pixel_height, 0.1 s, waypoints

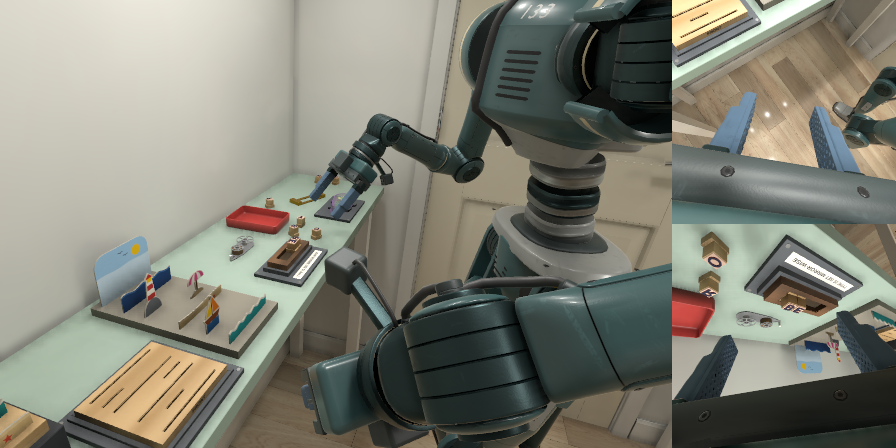R -5 322 824, -58 76 -29, 49 4 -87, 95. L 21 303 288, -29 74 61, 90 0 43, 52. Base. Camera 438, 2 41 91, 100 -5 0

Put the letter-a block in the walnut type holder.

R323200119505484493497 L340385135 B500500500
